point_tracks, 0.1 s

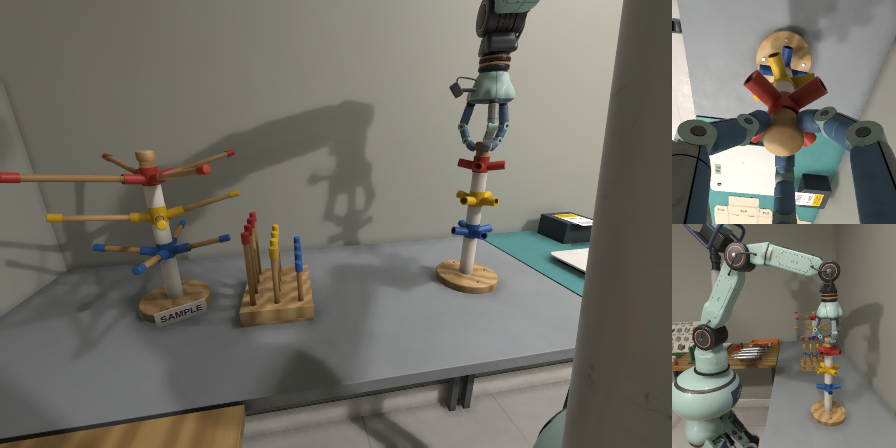R 335 -179 685, 2 95 33, 21 -32 92, 27, tips 0 -21 146, 18 10 146, -19 12 146. Base. Camera 401, -2 -95 -33
0: (490.0, 86.7, 0.646)
1: (484.8, 145.3, 0.663)
2: (479.7, 143.6, 0.707)
3: (0.000, -0.021, 0.146)
4: (0.018, 0.010, 0.146)
5: (-0.019, 0.012, 0.146)
base: (0.000, 0.000, 0.000)

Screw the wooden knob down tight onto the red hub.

0: (491.2, 86.6, 0.645)
1: (482.3, 144.9, 0.671)
2: (484.2, 143.9, 0.697)
3: (0.000, -0.005, 0.138)
4: (-0.005, -0.003, 0.132)
5: (0.002, -0.003, 0.133)
